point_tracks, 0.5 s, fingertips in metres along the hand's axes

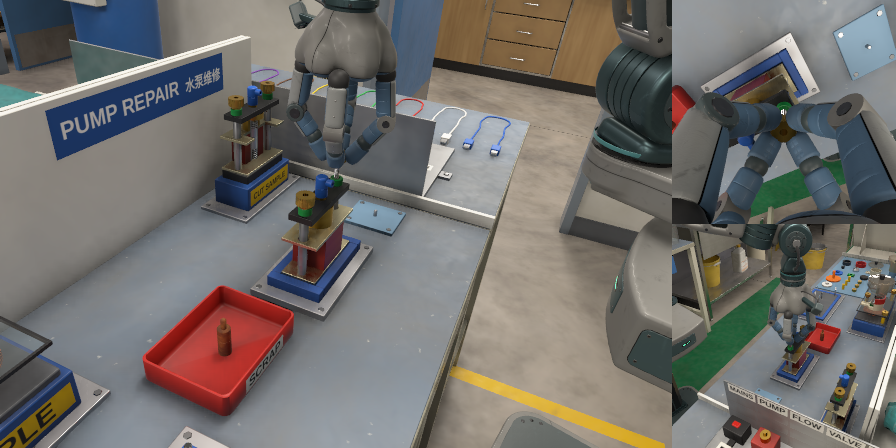R 3 -91 607, -7 84 53, 99 14 -9, 14, tips 0 -16 157, 16 0 157, 0 16 157, -17 0 157. Camera 408, 7 -84 -54
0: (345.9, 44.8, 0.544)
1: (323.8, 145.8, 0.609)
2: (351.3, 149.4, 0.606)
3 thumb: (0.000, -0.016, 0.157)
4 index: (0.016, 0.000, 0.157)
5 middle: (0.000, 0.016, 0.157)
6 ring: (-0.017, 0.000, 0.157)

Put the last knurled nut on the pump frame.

0: (346.2, 54.2, 0.549)
1: (329.6, 153.9, 0.614)
2: (345.8, 156.1, 0.612)
3 thumb: (0.000, -0.001, 0.149)
4 index: (-0.008, 0.000, 0.144)
5 middle: (0.000, -0.006, 0.144)
6 ring: (0.006, 0.000, 0.144)
